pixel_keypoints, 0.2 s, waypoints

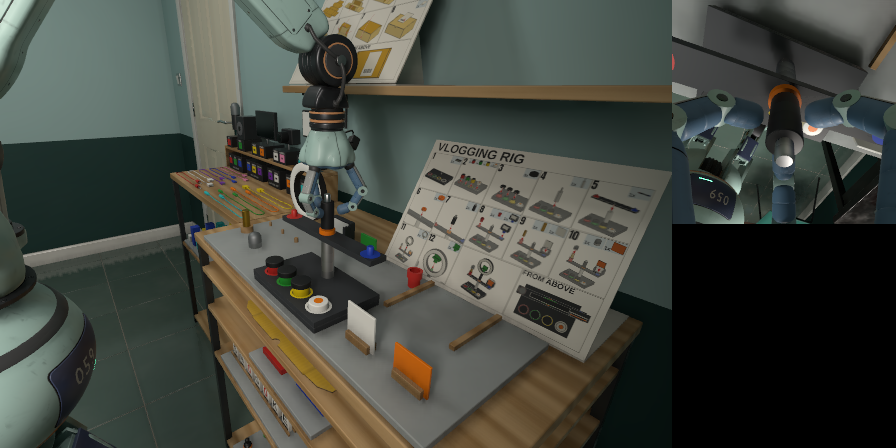R -16 -20 653, -1 93 37, 47 33 -82, 34, tips 0 -25 132, 22 12 133, -21 12 132. Base. Camera 1195, 1 -94 -35

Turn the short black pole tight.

R490383500478478491504487510t500500500i500500500m500500500 B500500500
